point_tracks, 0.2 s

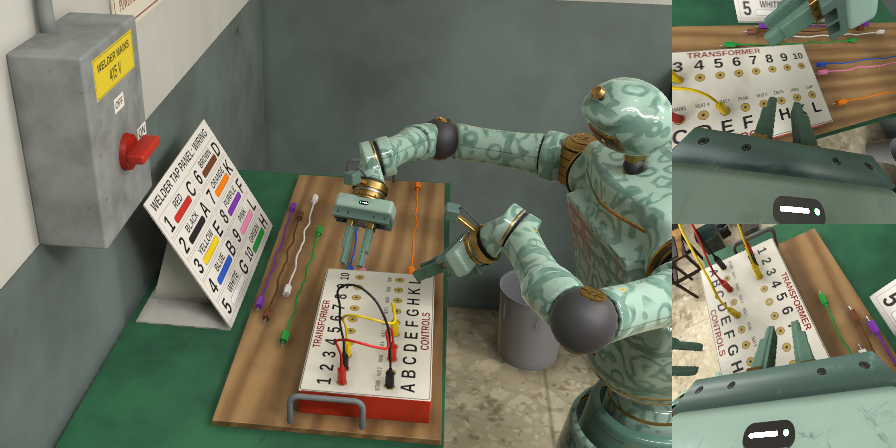R 32 67 1636, -24 93 -26, -95 -17 26, 22. L 164 87 1607, -68 36 64, 51 -40 76, 22. Base. Camera 993, 1 -88 -48
0: (366.5, 199.5, 1.667)
1: (362.3, 260.5, 1.631)
2: (341.2, 256.4, 1.641)
10: (473.7, 247.6, 1.530)
11: (428.1, 264.8, 1.622)
12: (418.4, 274.8, 1.591)
base: (0.000, 0.000, 0.000)

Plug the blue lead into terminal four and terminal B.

0: (366.4, 199.3, 1.669)
1: (362.2, 260.2, 1.631)
2: (341.2, 256.1, 1.642)
10: (473.6, 247.2, 1.531)
11: (427.9, 264.5, 1.623)
12: (418.3, 274.5, 1.592)
base: (-0.006, -0.043, -0.045)
